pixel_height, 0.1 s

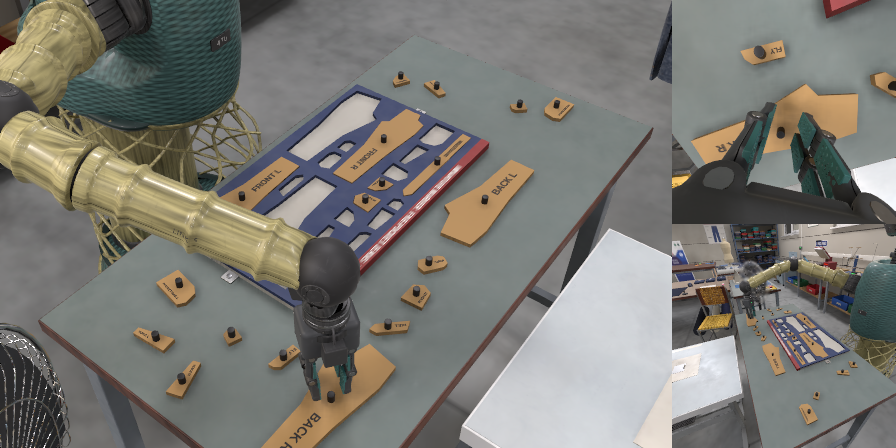R -19 958 648, 0 100 0, 96 0 27, 32. Base. Camera 996, 0 71 71, 100 1 0

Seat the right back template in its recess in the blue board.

R327377033 B500500500
